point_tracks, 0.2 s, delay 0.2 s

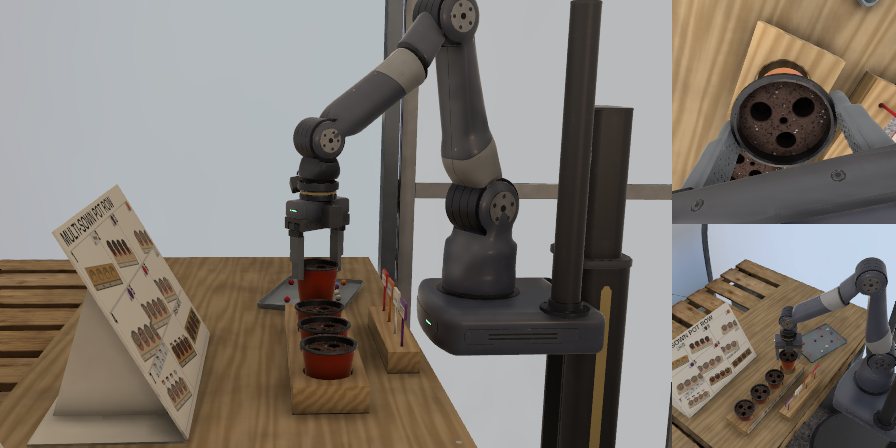R -33 76 1415, -2 98 18, 71 -11 70, 79. Base. Camera 447, 2 -98 -18
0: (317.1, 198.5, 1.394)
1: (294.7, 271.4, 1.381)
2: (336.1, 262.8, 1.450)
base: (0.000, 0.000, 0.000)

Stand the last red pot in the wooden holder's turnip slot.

0: (317.7, 201.7, 1.395)
1: (295.9, 274.2, 1.383)
2: (335.2, 266.4, 1.449)
